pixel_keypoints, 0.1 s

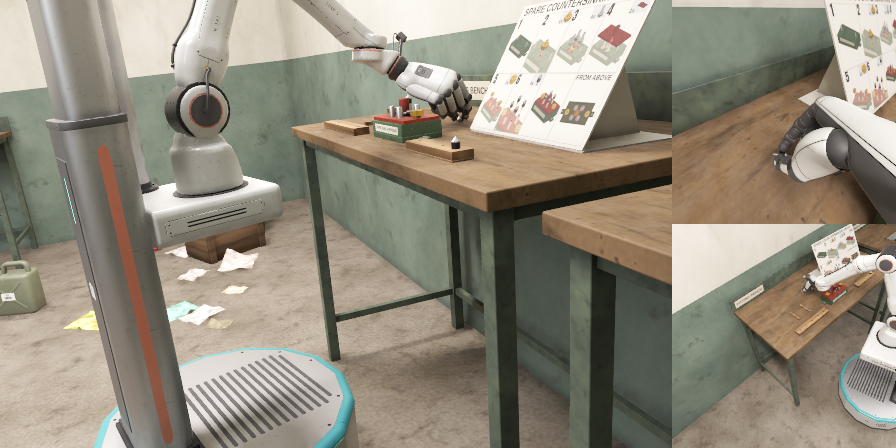R 321 -294 1522, 50 61 61, 74 7 -67, 0, tips 22 61 176, 23 91 177, 9 62 96, -14 57 85, -30 57 77. Base. Camera 1058, -11 -95 -28

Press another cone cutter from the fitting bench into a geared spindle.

R601284500614336502622335498t500501500i500498500m499501499r499502499l500501500 B500500500
